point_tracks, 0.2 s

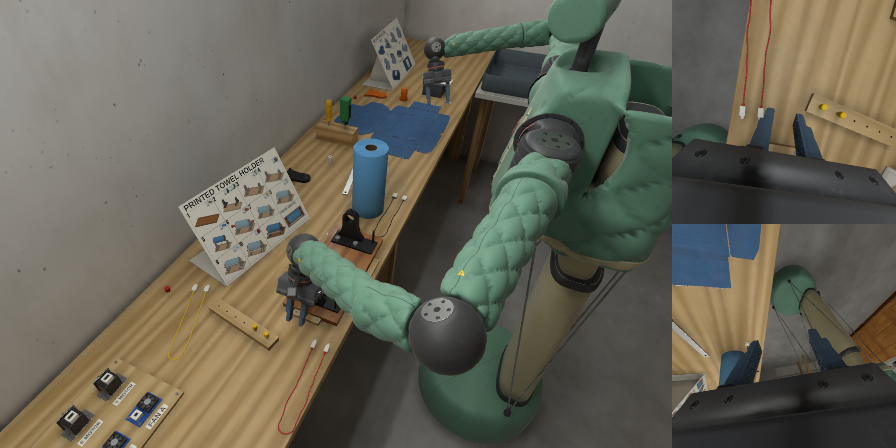R 428 -513 1818, 12 97 22, 99 -10 -11, 66. L -109 256 1176, -14 91 40, -90 -28 32, 28. Base. Camera 1098, -1 -75 -67
0: (435.3, 70.3, 1.792)
1: (427.1, 101.6, 1.823)
2: (447.9, 98.9, 1.814)
10: (299.5, 279.6, 1.128)
11: (287.1, 314.5, 1.183)
12: (302.5, 320.6, 1.168)
base: (0.000, 0.000, 0.000)

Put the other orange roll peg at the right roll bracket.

0: (438.2, 68.4, 1.835)
1: (427.5, 98.3, 1.866)
2: (448.2, 97.3, 1.847)
10: (299.6, 279.6, 1.128)
11: (287.2, 314.4, 1.184)
12: (302.6, 320.6, 1.168)
